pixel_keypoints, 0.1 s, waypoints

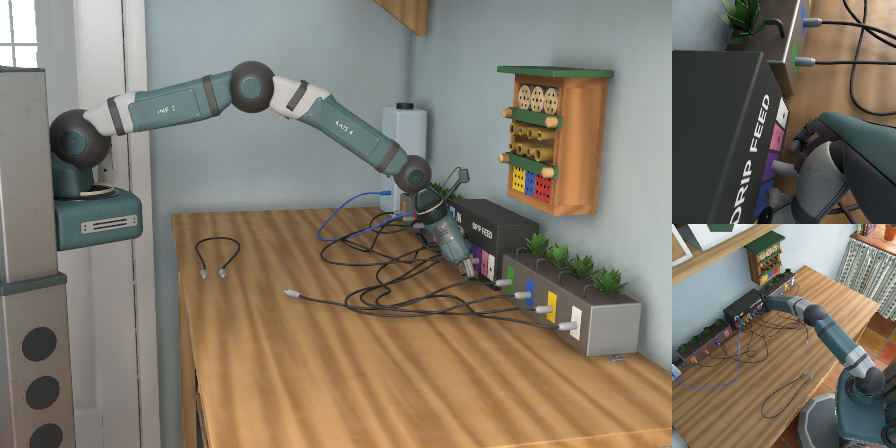R 285 79 1662, 52 45 73, 12 81 -58, 32, tips 16 14 108, 16 80 109, 6 43 74. Base. Camera 479, 2 -97 -22

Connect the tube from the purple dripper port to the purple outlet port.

R606511492627532493633567491t499500500i500500499m500501503 B500500500
